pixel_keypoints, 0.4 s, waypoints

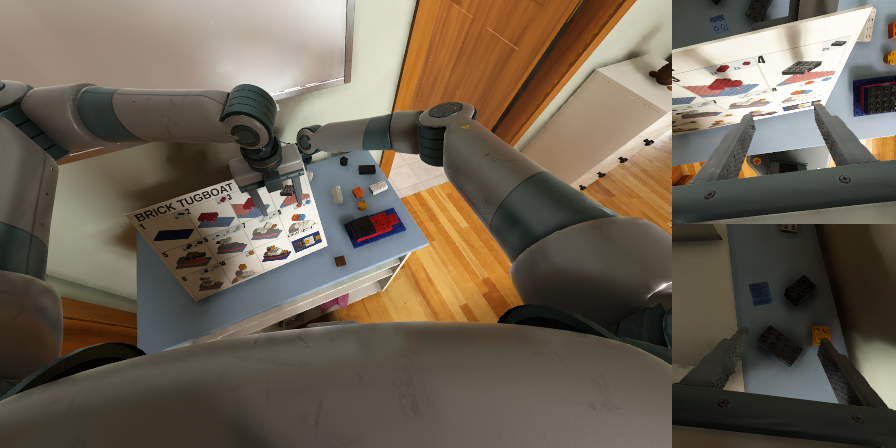R -223 -119 825, -62 43 66, -13 -88 45, 91. L -135 -48 595, -2 43 90, 93 -32 18, 77. Base. Head -5 61. Camera 725, 0 -49 -87

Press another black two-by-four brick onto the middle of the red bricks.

R449422508431470503433432507 L410424504445464498407482498 B500500500
